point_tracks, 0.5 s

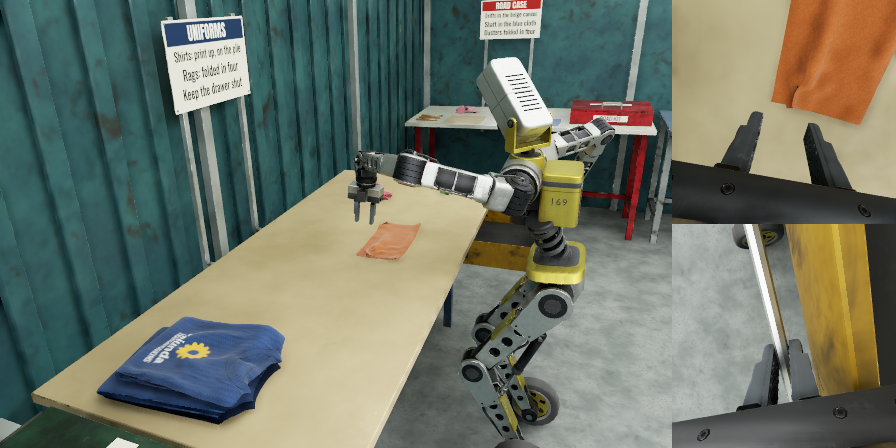R 906 49 2224, -13 96 26, -91 -22 34, 12. L 96 -17 1826, -3 92 40, 92 18 -36, 42. Base. Camera 1620, -5 -93 -37
0: (561.6, 206.7, 2.192)
1: (558.6, 235.7, 2.218)
2: (550.5, 233.9, 2.229)
10: (365.1, 184.6, 1.778)
11: (372.0, 219.7, 1.815)
12: (354.9, 216.4, 1.837)
base: (0.000, 0.000, 0.000)

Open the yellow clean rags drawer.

0: (565.7, 207.6, 2.188)
1: (563.9, 236.6, 2.212)
2: (556.4, 235.3, 2.223)
10: (365.3, 184.4, 1.778)
11: (372.2, 219.5, 1.815)
12: (355.1, 216.2, 1.837)
